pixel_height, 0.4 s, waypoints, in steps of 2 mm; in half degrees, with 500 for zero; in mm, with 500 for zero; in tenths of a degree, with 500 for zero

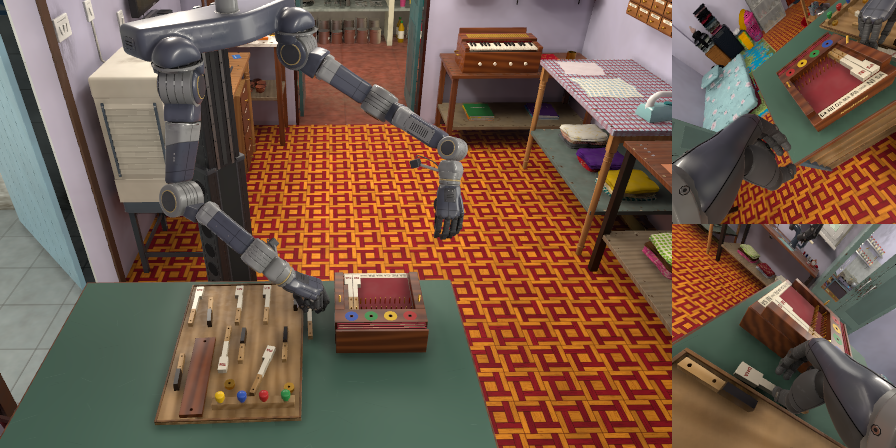R -69 1027 1097, 7 100 1, 100 -7 6, 17, tips 15 31 124, 23 63 125, 7 63 125, -10 41 66, -21 39 60. L 292 899 1283, -7 99 12, 3 -12 99, 20, tips 15 -29 124, 21 -64 125, 4 -64 126, -12 -65 122, -28 -67 109. Base. Camera 1890, 0 56 83, 100 0 0

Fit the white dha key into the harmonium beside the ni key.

R311309426500500500501t500500500i500500500m500500500r500500500l500501500 L437229495500500500499t500499500i500500500m500499499r500500500l500500500 B500500500
